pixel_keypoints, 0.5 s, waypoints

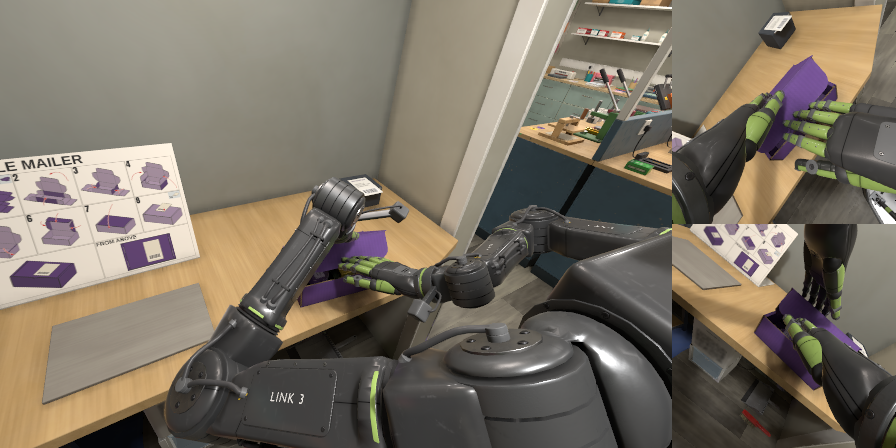R 73 168 660, -33 70 63, -63 -66 40, 30, tips 56 104 74, 27 143 97, 4 155 101, -18 145 97, -40 123 85. L 8 93 658, -1 88 47, 9 46 -88, 30, tips 55 -104 74, 27 -144 95, 4 -153 102, -18 -145 97, -39 -123 85. Base. Camera 1454, 10 -81 -58

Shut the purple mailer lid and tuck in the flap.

R553569539536630537522608532t500500500i500499501m500499501r500500500l500500501 L504488500504574504502556496t500500500i500505505m500500500r500500500l500500500 B500500500
